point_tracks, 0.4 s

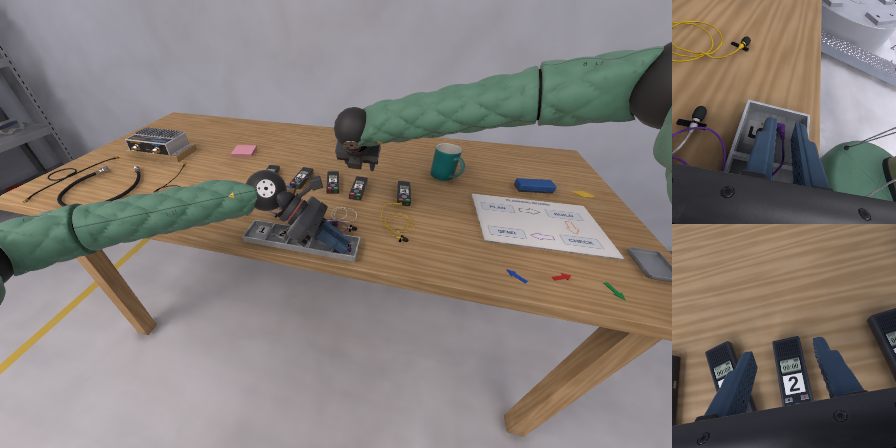R 74 -174 840, 17 20 97, 97 17 -20, 57. L 15 46 657, 80 57 19, -23 59 -78, 16. Camera 478, 0 -77 -64
0: (356.2, 145.3, 0.724)
1: (347.3, 162.4, 0.848)
2: (373.0, 165.7, 0.832)
10: (298.7, 213.1, 0.634)
11: (339.8, 248.2, 0.643)
12: (343.2, 238.1, 0.671)

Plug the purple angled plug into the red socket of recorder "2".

0: (356.2, 145.3, 0.724)
1: (347.4, 162.4, 0.848)
2: (373.0, 165.7, 0.832)
10: (295.5, 210.2, 0.631)
11: (336.9, 245.6, 0.640)
12: (340.4, 235.5, 0.668)
